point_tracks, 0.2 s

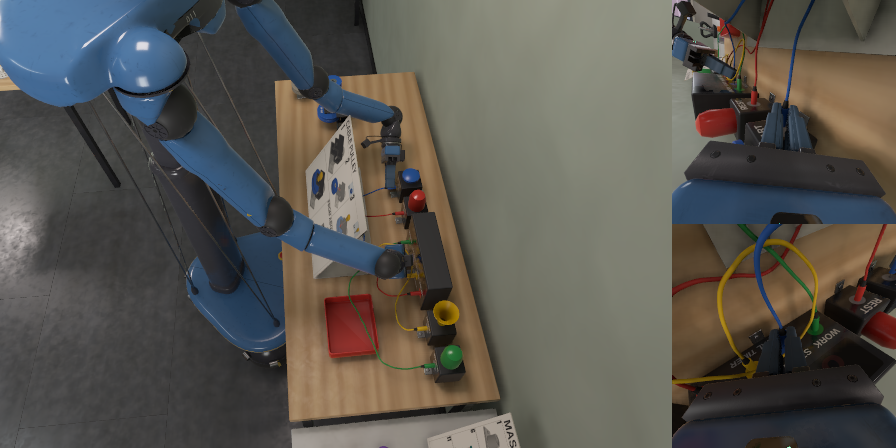R 202 106 1498, 32 1 95, -8 -100 3, 10. L 180 -132 1653, -2 100 2, -5 -2 100, 10. Base. Camera 1379, 0 -53 -85
0: (393.3, 260.8, 1.385)
1: (402.2, 263.1, 1.498)
2: (401.4, 253.2, 1.499)
10: (389.7, 147.3, 1.650)
11: (388.2, 183.6, 1.668)
12: (389.7, 183.1, 1.638)
base: (0.000, 0.000, 0.000)

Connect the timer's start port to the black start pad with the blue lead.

0: (395.6, 260.7, 1.384)
1: (404.5, 261.5, 1.497)
2: (403.9, 254.7, 1.498)
10: (391.8, 146.9, 1.651)
11: (390.8, 183.1, 1.665)
12: (391.8, 182.8, 1.644)
